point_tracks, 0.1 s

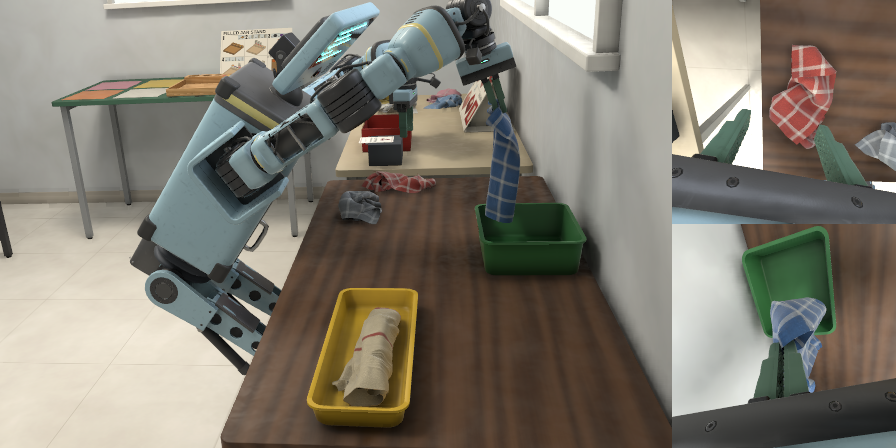R 340 -242 1480, 37 88 30, -92 31 23, 3. L 203 -272 2050, 6 93 35, -30 36 -89, 70. Base. Camera 645, -6 -93 -35
0: (480.8, 51.9, 1.444)
1: (503.9, 104.9, 1.478)
2: (492.9, 108.8, 1.483)
10: (404.3, 87.1, 2.008)
11: (402.2, 132.6, 2.010)
12: (408.8, 125.1, 2.090)
base: (0.000, 0.000, 0.000)

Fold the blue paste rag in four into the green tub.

0: (480.8, 51.9, 1.444)
1: (504.0, 104.9, 1.478)
2: (492.9, 108.8, 1.483)
